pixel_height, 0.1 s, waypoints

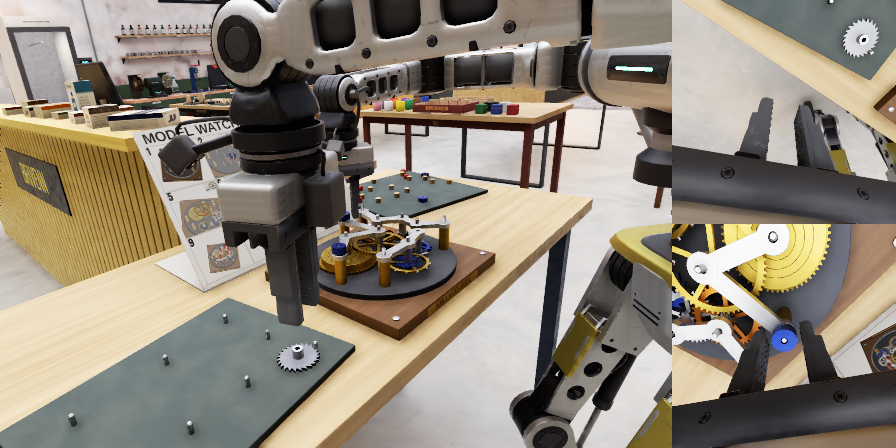R -5 268 760, 0 100 0, -99 0 -16, 30. L -47 196 334, 0 100 0, 39 0 92, 22. Base. Camera 363, -3 36 93, 100 7 0

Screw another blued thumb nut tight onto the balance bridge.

R343199117500499500500 L298299166500500500500 B500500500
